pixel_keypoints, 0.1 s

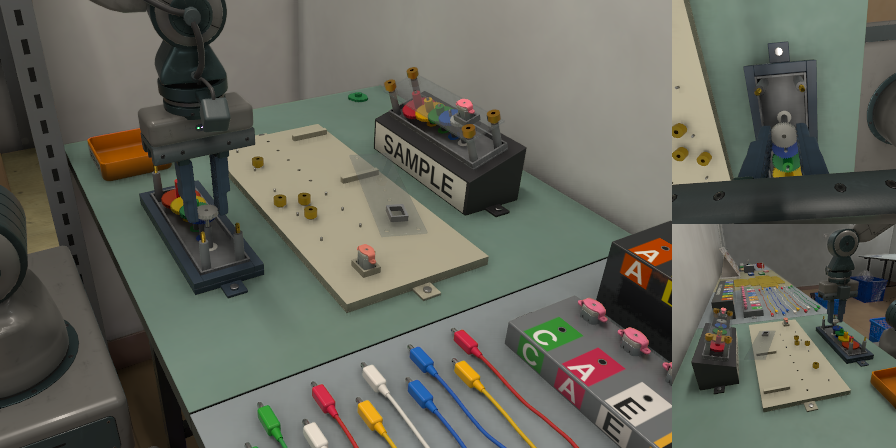R -147 -20 763, -1 85 53, -88 25 -41, 24. Camera 1275, 1 -85 -53

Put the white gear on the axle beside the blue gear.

R360328503378473496362480509
